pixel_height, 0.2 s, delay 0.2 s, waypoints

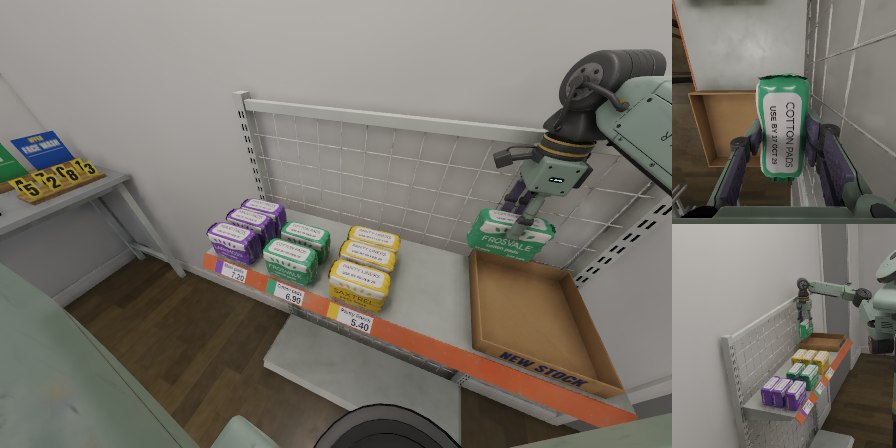R 360 293 349, 0 100 0, 40 -1 92, 48. Base. Camera 457, 0 65 76, 100 0 0

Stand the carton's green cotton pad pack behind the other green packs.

R452206173502500500499 B500500500
